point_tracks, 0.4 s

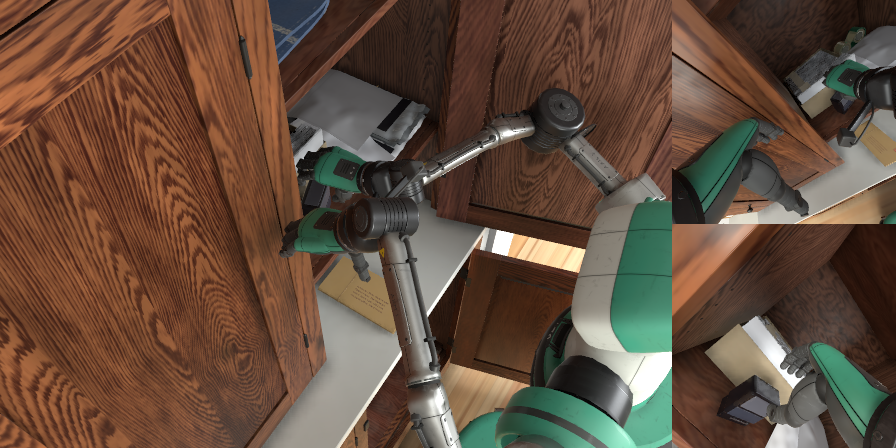R -30 -68 1252, -26 20 95, -86 -49 -13, 56, tips 15 12 125, 21 82 126, 4 82 125, -12 83 122, -27 85 109. L -6 50 993, 6 58 81, 82 44 -37, 96, tips 15 12 123, 21 -106 124, 4 -106 125, -13 -107 122, -28 -104 102. Camera 1423, -6 -58 -81
0: (335.7, 170.2, 1.139)
1: (336.6, 197.2, 1.257)
2: (302.3, 177.5, 1.247)
3: (0.015, 0.012, 0.125)
4: (0.021, 0.082, 0.126)
5: (0.004, 0.082, 0.125)
6: (-0.012, 0.083, 0.122)
7: (-0.027, 0.085, 0.109)
10: (325.5, 208.4, 0.895)
11: (362.9, 273.5, 0.972)
12: (300.3, 238.7, 1.014)
13: (0.015, 0.012, 0.123)
14: (0.021, -0.106, 0.124)
15: (0.004, -0.106, 0.125)
16: (-0.013, -0.107, 0.122)
17: (-0.028, -0.104, 0.102)

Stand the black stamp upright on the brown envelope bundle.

0: (330.1, 177.2, 1.185)
1: (331.6, 202.6, 1.303)
2: (298.4, 183.6, 1.293)
3: (0.015, 0.011, 0.125)
10: (325.4, 208.2, 0.896)
11: (362.7, 273.3, 0.972)
12: (300.2, 238.5, 1.015)
